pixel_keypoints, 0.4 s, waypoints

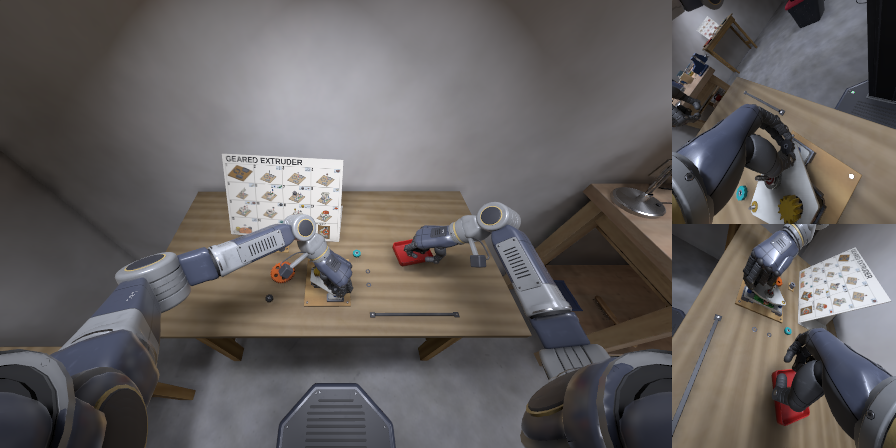R 251 104 702, 0 64 77, -94 -26 22, 10, tips 17 29 107, 18 65 108, 6 43 74, -10 40 66, -21 39 60. L -2 194 703, 0 64 77, -87 -38 31, 17, tips 15 -30 124, 23 -62 126, 6 -61 125, -10 -42 56, -22 -42 51. Base. Head 0 50. Camera 733, 0 -64 -77

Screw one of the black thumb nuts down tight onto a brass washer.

R595514501t500500500i500500500m500500500r500500500l501500500 L498566502497590503500601500t499490498i499505498m500505498r500500500l501500500 B500500500
